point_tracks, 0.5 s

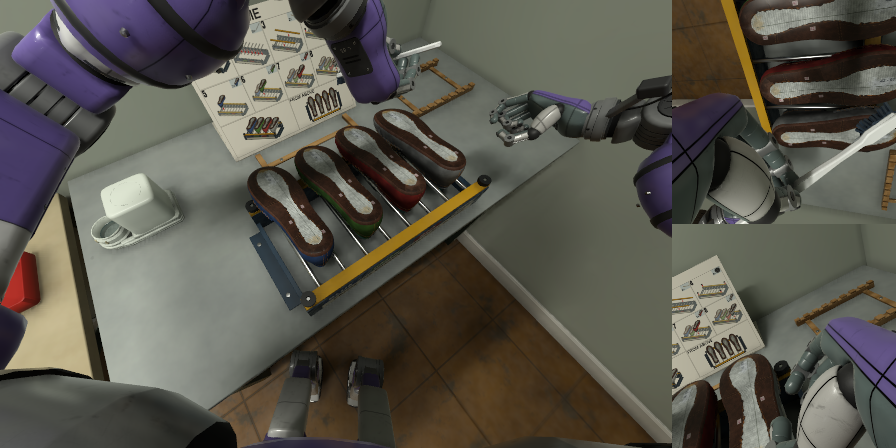R 308 -186 481, -82 30 49, -2 -87 50, 13, tips 17 27 107, 17 67 108, 6 44 74, -10 40 66. L 81 -229 339, 60 -54 59, -20 -82 -54, 0, tips 15 -38 124, 20 -52 125, 5 -53 125, -13 -52 122. Base. Head 6 63. Camera 537, 0 -45 -89
0: (568.4, 95.2, 0.423)
1: (493.2, 134.8, 0.473)
2: (487.6, 123.7, 0.490)
3: (0.017, 0.027, 0.107)
4: (0.017, 0.067, 0.108)
5: (0.006, 0.044, 0.074)
6: (-0.010, 0.040, 0.066)
10: (343.8, 73.9, 0.268)
11: (392.9, 50.2, 0.334)
12: (393.9, 67.1, 0.344)
13: (0.015, -0.038, 0.124)
14: (0.020, -0.052, 0.125)
15: (0.005, -0.053, 0.125)
16: (-0.013, -0.052, 0.122)
base: (0.000, 0.000, 0.000)
head: (0.100, 1.099)

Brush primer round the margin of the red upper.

0: (568.3, 95.0, 0.423)
1: (493.1, 134.6, 0.473)
2: (487.5, 123.5, 0.489)
10: (354.4, 144.8, 0.357)
11: (397.5, 117.1, 0.418)
12: (397.8, 129.1, 0.429)
13: (0.018, -0.073, 0.105)
14: (0.019, -0.028, 0.112)
15: (0.005, -0.046, 0.122)
16: (-0.012, -0.048, 0.120)
head: (0.100, 1.098)
